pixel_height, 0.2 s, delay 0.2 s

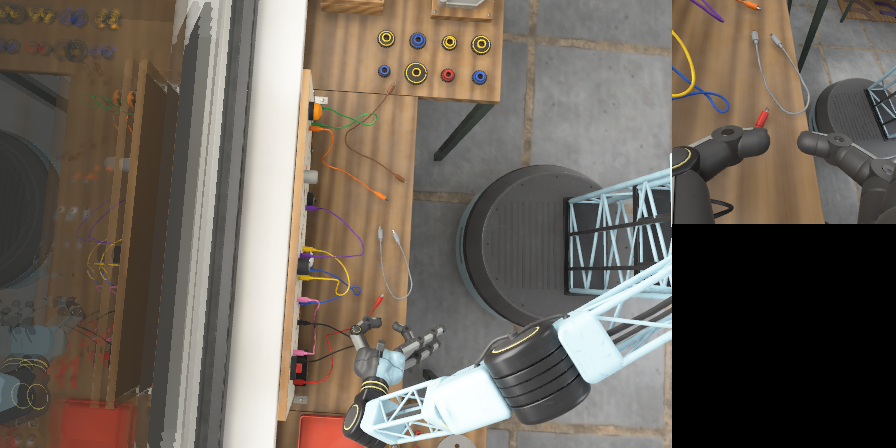R 135 1390 -119, 22 67 71, 97 -11 -20, 24, tips 0 -25 158, 30 125 157, 0 23 160, -30 125 157. Base. Camera 1467, 1 100 9, 100 -1 0

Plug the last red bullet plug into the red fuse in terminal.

R380316037500505501500t500500500i500500500m500500500
